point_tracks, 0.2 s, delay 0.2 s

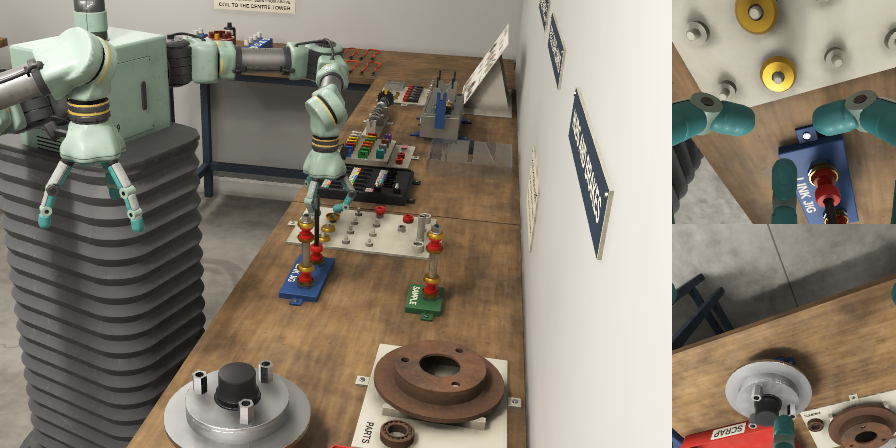R -370 -20 1235, -3 92 40, 88 -17 44, 142, tips 0 -82 147, 71 41 147, -71 41 147. L -28 -28 1788, -3 92 40, 100 2 4, 41, tips 0 28 132, 25 -14 132, -25 -14 133. Base. Camera 776, 3 -91 -40
0: (91.0, 136.7, 1.187)
1: (44.5, 218.8, 1.199)
2: (149.6, 202.2, 1.270)
3: (0.000, -0.082, 0.147)
4: (0.071, 0.041, 0.147)
5: (-0.071, 0.041, 0.147)
10: (323.8, 160.5, 1.740)
11: (335.9, 211.0, 1.789)
12: (308.9, 210.4, 1.787)
13: (0.000, 0.028, 0.132)
14: (0.025, -0.014, 0.132)
15: (-0.025, -0.014, 0.133)
base: (0.000, 0.000, 0.000)

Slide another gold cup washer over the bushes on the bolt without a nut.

0: (90.8, 136.7, 1.187)
1: (44.2, 218.7, 1.199)
2: (149.4, 202.1, 1.270)
10: (323.9, 177.6, 1.770)
11: (335.8, 226.6, 1.820)
12: (309.4, 226.4, 1.816)
13: (0.000, 0.029, 0.132)
14: (0.024, -0.014, 0.131)
